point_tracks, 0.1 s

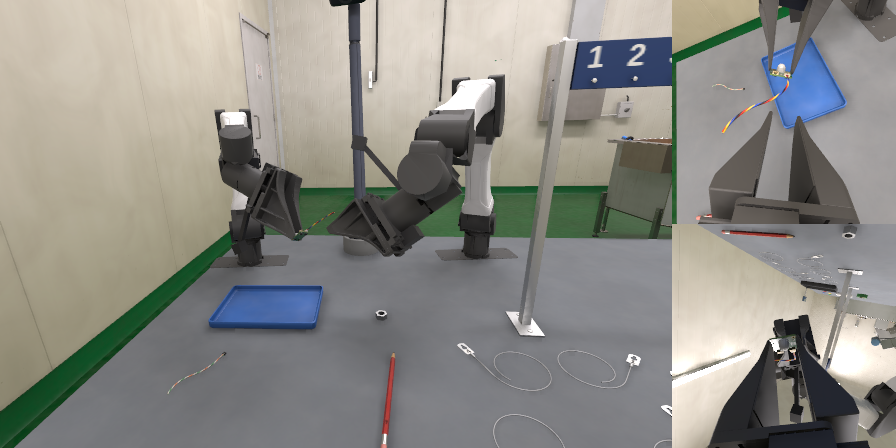R -75 18 606, 78 43 -45, 46 9 88, 24. L 2 6 575, -74 57 36, 49 8 87, 24. Camera 369, -3 -95 -31
0: (247.6, 205.5, 0.660)
1: (285.3, 232.3, 0.587)
2: (299.3, 234.0, 0.626)
10: (393.0, 183.0, 0.532)
11: (342.1, 227.6, 0.594)
12: (329.6, 225.7, 0.556)

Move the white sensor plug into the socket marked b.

0: (247.5, 205.5, 0.660)
1: (287.0, 232.5, 0.591)
2: (297.8, 233.8, 0.621)
10: (396.8, 182.4, 0.530)
11: (345.4, 227.2, 0.592)
12: (332.9, 225.3, 0.554)
